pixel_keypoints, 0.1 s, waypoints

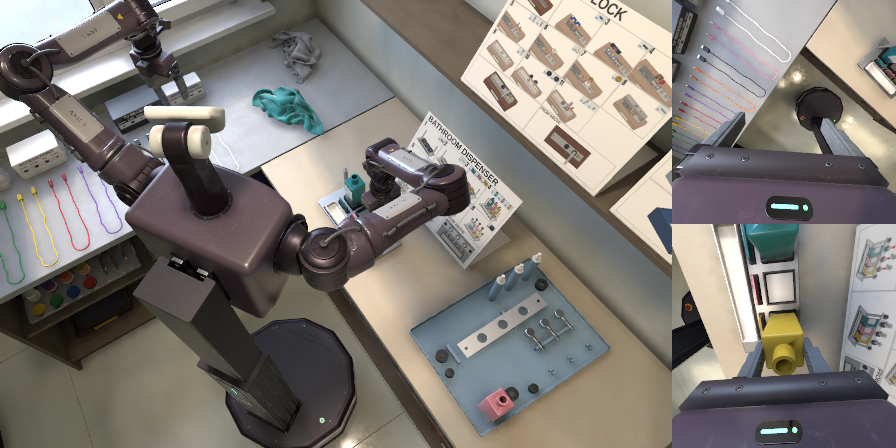R 139 -33 1502, 6 52 85, 85 -47 22, 51. L -467 -374 1333, 6 52 85, 89 35 -28, 110. Base. Camera 2190, -6 -51 -86

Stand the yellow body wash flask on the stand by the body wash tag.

R544451501535490502552477500 L315244500350307500313288500 B500500500
